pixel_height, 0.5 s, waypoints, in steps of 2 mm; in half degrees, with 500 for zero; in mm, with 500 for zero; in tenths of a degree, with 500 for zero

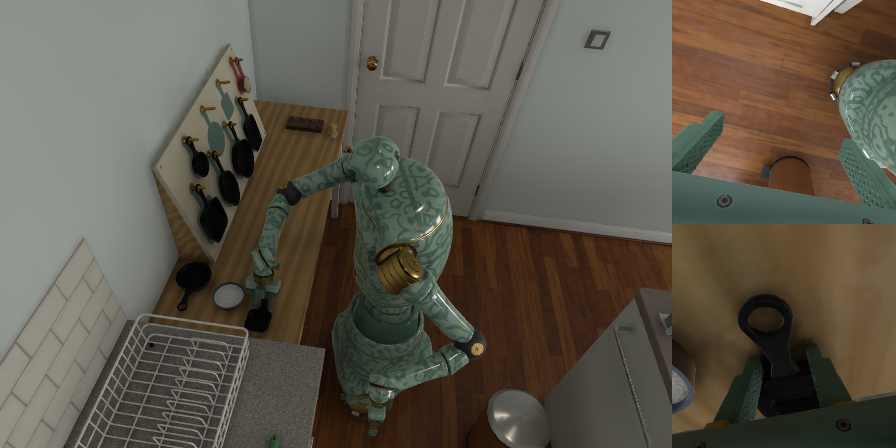R -197 1423 900, -6 94 -35, 98 0 -17, 42. L 182 1522 584, -2 100 0, 10 0 99, 110. Base. Camera 2218, 3 73 68, 100 -4 0

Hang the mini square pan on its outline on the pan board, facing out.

R261309396500501501458 L372412348 B500500500
